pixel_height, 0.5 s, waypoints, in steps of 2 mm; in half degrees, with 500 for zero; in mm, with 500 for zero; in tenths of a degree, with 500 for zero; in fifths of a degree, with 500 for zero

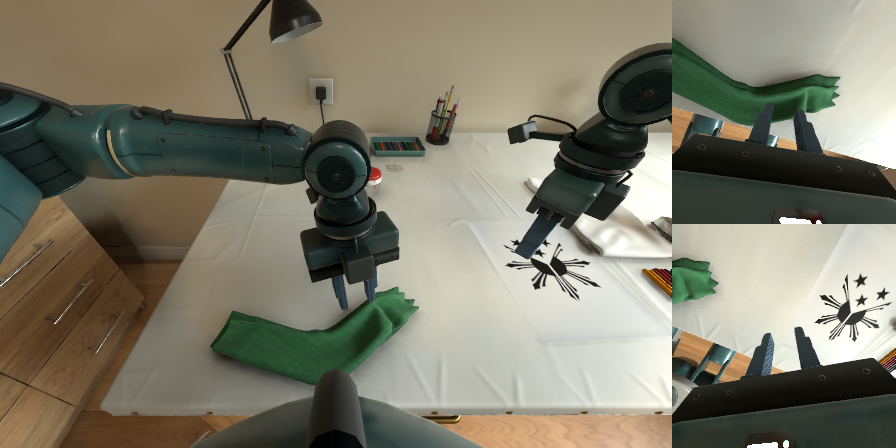R 285 273 270, -2 100 0, 75 1 66, 30. L 29 328 218, 13 99 -8, 96 -11 24, 30. Base. Head 0 41. Camera 1155, 0 66 75, 100 0 0

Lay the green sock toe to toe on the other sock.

R536240442501501499500 L392293410505448515500 B500500500
